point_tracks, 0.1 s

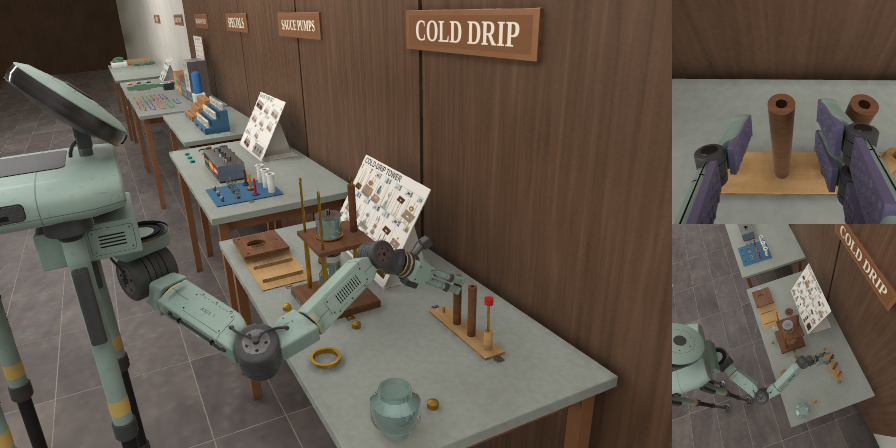R 297 146 1458, 82 29 48, 39 32 -86, 50. Base. Camera 854, -7 -92 -38
0: (413.9, 267.3, 1.400)
1: (441.0, 273.5, 1.488)
2: (456.3, 284.4, 1.428)
base: (0.000, 0.000, 0.000)

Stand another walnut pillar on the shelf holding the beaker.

0: (420.3, 269.9, 1.412)
1: (447.1, 275.5, 1.500)
2: (462.4, 286.5, 1.440)
